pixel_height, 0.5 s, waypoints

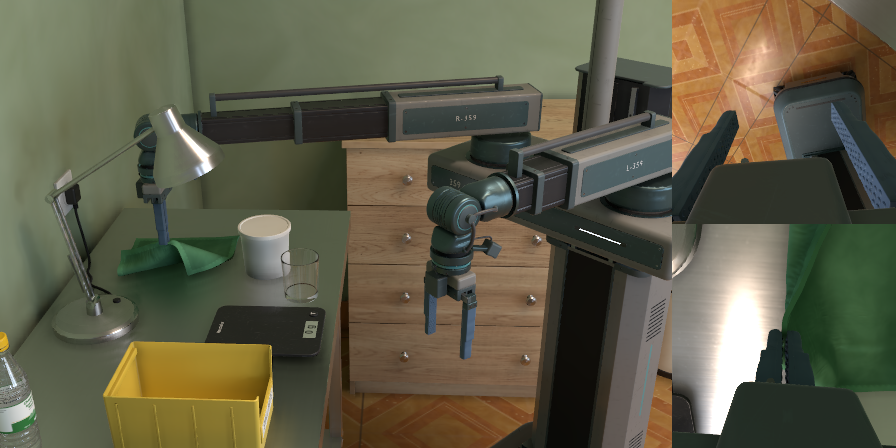R -385 772 1588, 1 100 -1, 9 0 100, 3. L 174 771 1178, 0 100 0, -55 0 83, 80. Camera 873, -1 42 91, 100 2 0

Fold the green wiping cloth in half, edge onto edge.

R162238101500500500497 L446338102
